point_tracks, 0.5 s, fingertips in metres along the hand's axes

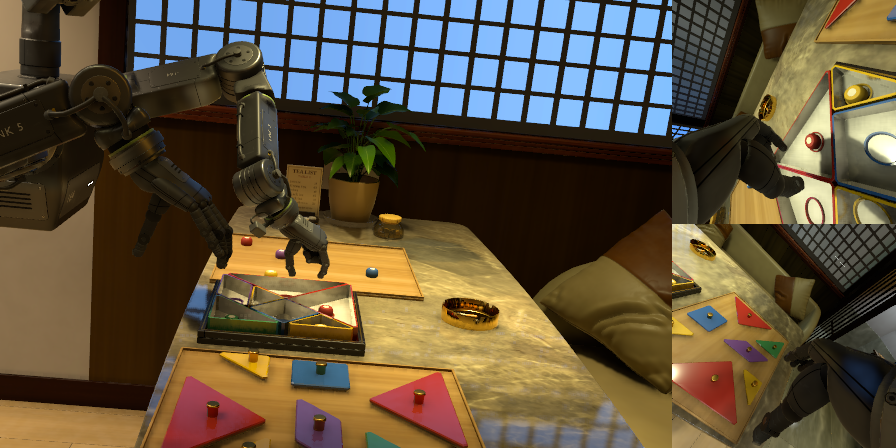R -184 34 970, -10 97 24, 99 9 4, 81, tips 13 -10 103, 18 89 104, 3 90 105, -11 90 102, -24 88 86. L -54 89 1516, -9 83 55, -100 -8 -4, 25, tips 13 -14 105, 13 -66 106, 5 -36 62, -8 -34 55, -17 -33 50. Base. Camera 539, 10 -97 -23
0: (185.8, 152.0, 0.942)
1: (137.4, 248.0, 0.968)
2: (222.5, 255.7, 0.972)
3 thumb: (0.013, -0.010, 0.103)
4 index: (0.018, 0.089, 0.104)
5 middle: (0.003, 0.090, 0.105)
6 ring: (-0.011, 0.090, 0.102)
7 little: (-0.024, 0.088, 0.086)
10: (310.2, 217.2, 1.449)
11: (293.7, 270.2, 1.515)
12: (317.7, 272.1, 1.516)
13 thumb: (0.013, -0.014, 0.105)
14 index: (0.013, -0.066, 0.106)
15 middle: (0.005, -0.036, 0.062)
16 ring: (-0.008, -0.034, 0.055)
17 little: (-0.017, -0.033, 0.050)
base: (0.000, 0.000, 0.000)

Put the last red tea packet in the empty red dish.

0: (186.0, 151.9, 0.942)
1: (137.6, 247.8, 0.968)
2: (222.6, 255.5, 0.972)
10: (286.7, 194.1, 1.613)
11: (271.6, 246.4, 1.666)
12: (293.5, 248.3, 1.668)
13 thumb: (0.013, -0.013, 0.105)
16 ring: (-0.008, -0.033, 0.056)
